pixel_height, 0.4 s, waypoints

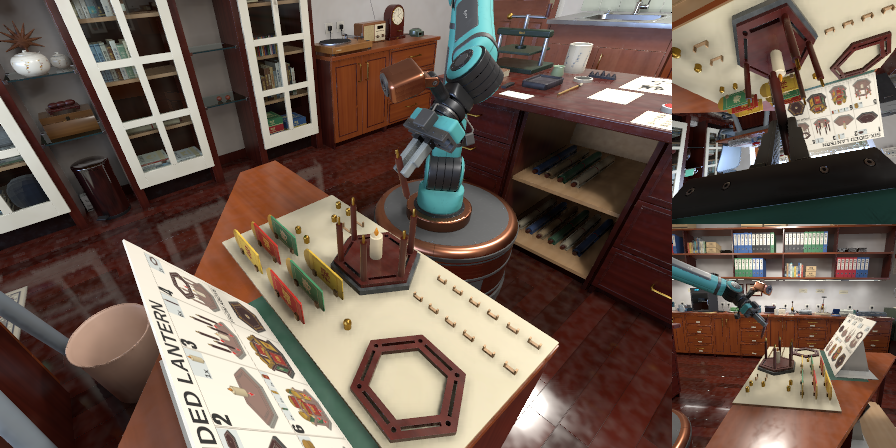R 121 315 618, -63 67 -38, 51 0 -86, 13. Base. Camera 546, -3 58 81, 100 5 0

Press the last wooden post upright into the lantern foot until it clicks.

R389196142484502529487
